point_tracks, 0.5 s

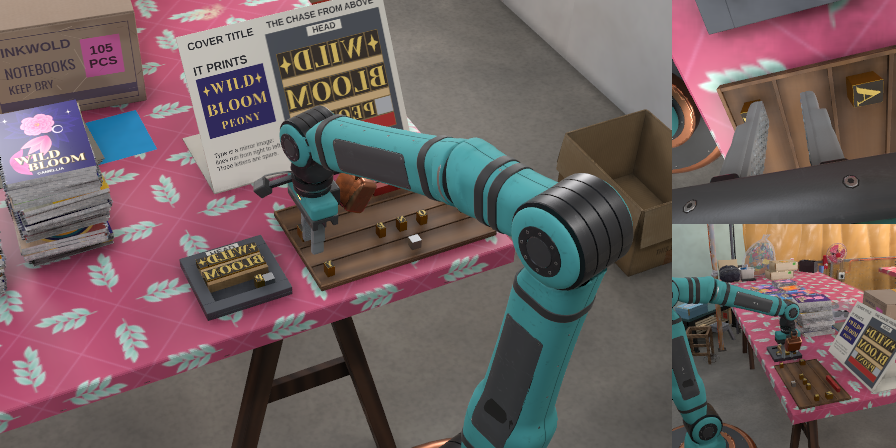R -40 28 1947, 0 75 66, -41 -60 68, 27. Camera 1378, -1 -75 -66
0: (311.4, 185.8, 1.868)
1: (317.6, 247.6, 1.931)
2: (306.8, 230.9, 1.963)

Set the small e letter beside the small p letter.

0: (371.9, 164.1, 1.918)
1: (376.6, 224.8, 1.981)
2: (365.1, 208.8, 2.014)
